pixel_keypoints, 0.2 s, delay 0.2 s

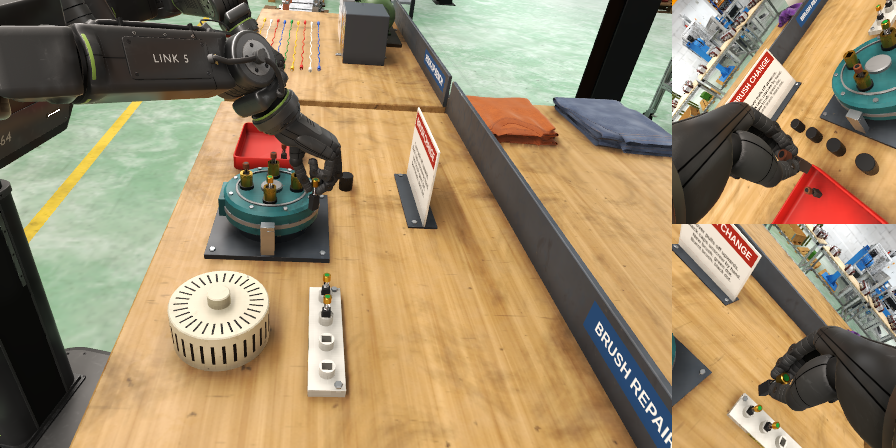R -32 -56 720, -5 83 56, 99 -5 16, 3, tips 13 31 104, 20 47 105, 5 46 105, -8 34 51, -18 34 47. L -144 -270 1038, -4 83 55, -94 -22 27, 3, tips 13 -31 104, 20 -46 105, 5 -46 105, -8 -35 52, -18 -33 47. Base. Camera 1435, 7 -82 -56

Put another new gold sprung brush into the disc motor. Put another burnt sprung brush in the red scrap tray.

R470294590465407582474403587t500502500i500498499m500499499r500500500l500500500 L422272585423351578429353580t500496499i499503499m500502499r500500500l500499500 B500500500
